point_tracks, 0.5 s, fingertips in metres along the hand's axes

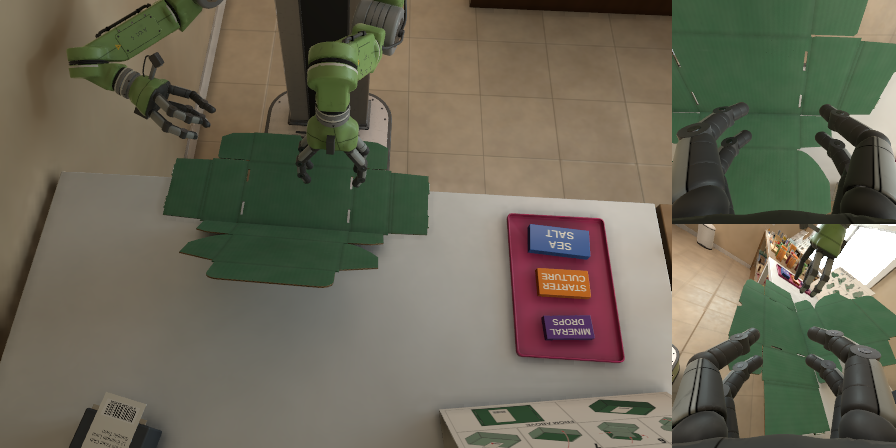R -284 -215 1169, 89 46 8, -17 48 -86, 53, tips 18 -34 147, 18 34 146, -18 34 147, -18 -35 147. L -7 -101 1098, -1 58 81, 100 8 -4, 79, tips 18 47 147, 18 -47 147, -18 -48 147, -18 48 147. Base. Camera 1932, -1 -43 -90
0: (146.7, 92.7, 1.160)
1: (205.5, 114.5, 1.201)
2: (192.3, 125.9, 1.138)
3 thumb: (0.018, -0.034, 0.147)
4 index: (0.018, 0.034, 0.146)
5 middle: (-0.018, 0.034, 0.147)
6 ring: (-0.018, -0.035, 0.147)
10: (331.7, 127.2, 1.001)
11: (356.6, 173.3, 1.096)
12: (306.5, 169.7, 1.100)
13 thumb: (0.018, 0.047, 0.147)
14 index: (0.018, -0.047, 0.147)
15 middle: (-0.018, -0.048, 0.147)
16 ring: (-0.018, 0.048, 0.147)
base: (0.000, 0.000, 0.000)

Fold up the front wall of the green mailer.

0: (145.8, 99.5, 1.159)
1: (204.8, 120.8, 1.200)
2: (191.6, 132.9, 1.139)
3 thumb: (0.018, -0.035, 0.146)
6 ring: (-0.018, -0.034, 0.147)
10: (330.6, 135.8, 1.001)
11: (355.7, 180.5, 1.097)
12: (305.7, 176.9, 1.101)
16 ring: (-0.018, 0.047, 0.147)
base: (-0.010, 0.002, -0.003)
